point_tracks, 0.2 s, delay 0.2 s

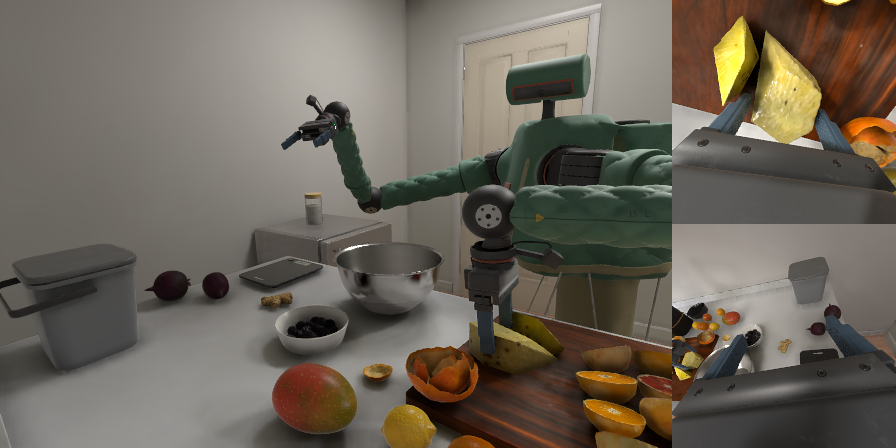R -101 -231 1074, -50 58 -64, -81 -6 58, 110. L 273 185 632, 11 98 15, -64 18 -75, 88. Camera 1283, -5 -98 -20
0: (321.5, 125.7, 1.152)
1: (317.6, 141.3, 1.037)
2: (283.4, 144.3, 1.112)
10: (492.5, 263.9, 0.614)
11: (485.4, 346.0, 0.591)
12: (505.5, 320.2, 0.672)

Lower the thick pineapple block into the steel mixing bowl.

0: (321.6, 125.8, 1.152)
1: (317.6, 141.3, 1.037)
2: (283.4, 144.4, 1.112)
10: (493.3, 276.1, 0.618)
11: (486.3, 358.2, 0.595)
12: (506.1, 331.1, 0.676)
